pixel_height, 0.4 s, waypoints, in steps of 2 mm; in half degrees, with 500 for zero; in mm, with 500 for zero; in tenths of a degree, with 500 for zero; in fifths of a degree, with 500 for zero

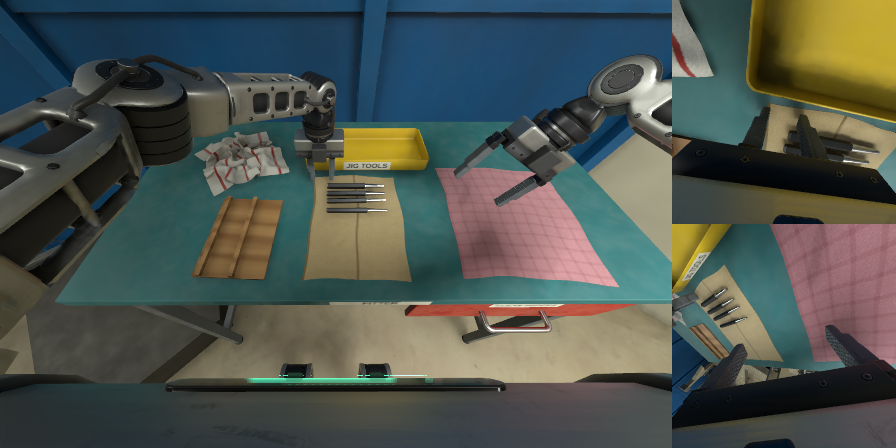R 296 328 323, -48 87 -5, 86 46 -22, 110. L -38 417 454, 0 100 0, 100 0 0, 38. Base. Head 0 55. Camera 1298, 0 82 57, 100 0 0

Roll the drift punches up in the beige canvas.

R405163473505478458500 L321174440 B500500500
